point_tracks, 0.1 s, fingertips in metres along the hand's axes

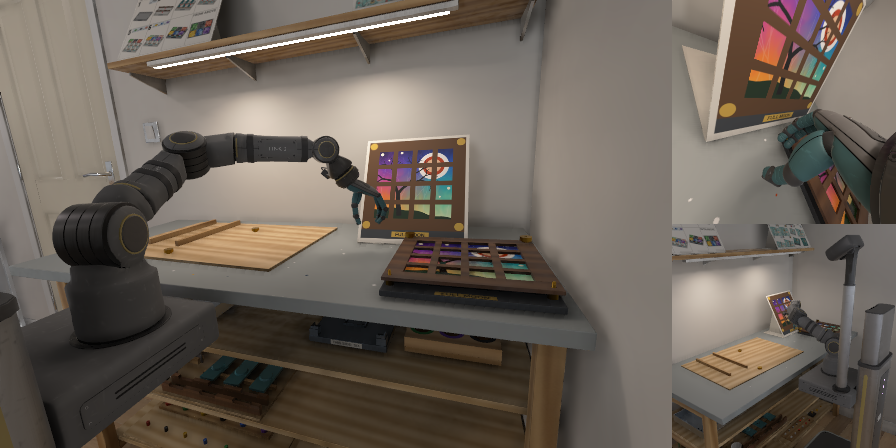R 86 -11 885, 6 97 22, 98 -10 15, 39, tips 12 13 104, 18 65 105, 3 65 105. Base. Camera 273, -6 -97 -22
0: (365.5, 173.3, 0.859)
1: (356.5, 219.8, 0.881)
2: (378.1, 217.7, 0.890)
3 thumb: (0.012, 0.013, 0.104)
4 index: (0.018, 0.065, 0.105)
5 middle: (0.003, 0.065, 0.105)
base: (0.000, 0.000, 0.000)

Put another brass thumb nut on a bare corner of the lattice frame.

0: (350.4, 172.7, 0.900)
1: (343.0, 217.6, 0.914)
2: (361.9, 214.7, 0.938)
3 thumb: (0.013, 0.013, 0.104)
5 middle: (0.004, 0.066, 0.105)
